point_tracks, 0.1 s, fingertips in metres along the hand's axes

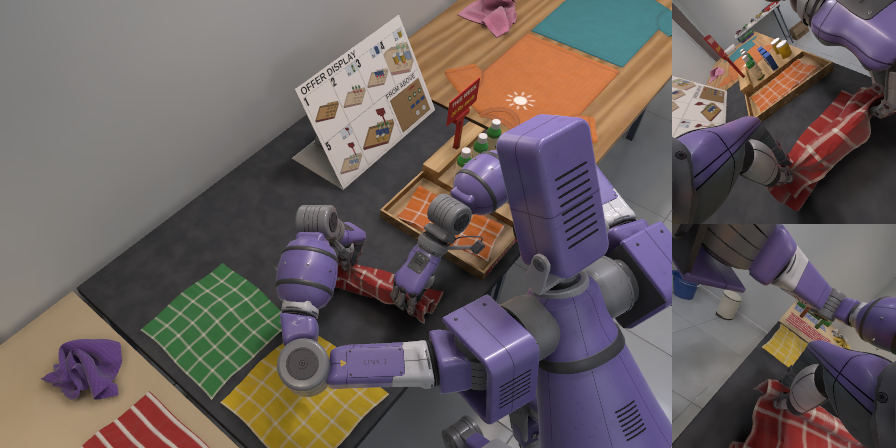R 163 179 1376, -7 72 69, -66 49 -57, 0, tips 15 38 125, 21 50 126, 3 48 126, -12 47 122. L 28 92 1455, -7 72 69, -65 49 -58, 0, tips 13 -40 125, 21 -53 126, 1 -50 127, -12 -47 122. Base. Camera 1256, -3 -64 -77
0: (419.0, 268.5, 1.294)
1: (412.9, 303.2, 1.382)
2: (407.5, 308.4, 1.371)
3 thumb: (0.015, 0.038, 0.125)
4 index: (0.021, 0.050, 0.126)
5 middle: (0.003, 0.048, 0.126)
6 ring: (-0.012, 0.047, 0.122)
10: (351.9, 225.6, 1.373)
11: (344.6, 265.6, 1.450)
12: (350.2, 261.0, 1.461)
13 thumb: (0.013, -0.040, 0.125)
14 index: (0.021, -0.053, 0.126)
15 middle: (0.001, -0.050, 0.127)
16 ring: (-0.012, -0.047, 0.122)
base: (0.000, 0.000, 0.000)

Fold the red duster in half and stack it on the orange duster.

0: (415.4, 276.9, 1.301)
1: (407.7, 312.4, 1.387)
2: (402.3, 317.4, 1.374)
3 thumb: (0.018, 0.064, 0.114)
4 index: (0.019, 0.035, 0.119)
5 middle: (0.005, 0.040, 0.121)
10: (348.0, 233.6, 1.379)
11: (339.4, 274.1, 1.453)
12: (345.0, 269.7, 1.465)
13 thumb: (0.018, -0.068, 0.114)
14 index: (0.020, -0.037, 0.120)
15 middle: (0.004, -0.039, 0.122)
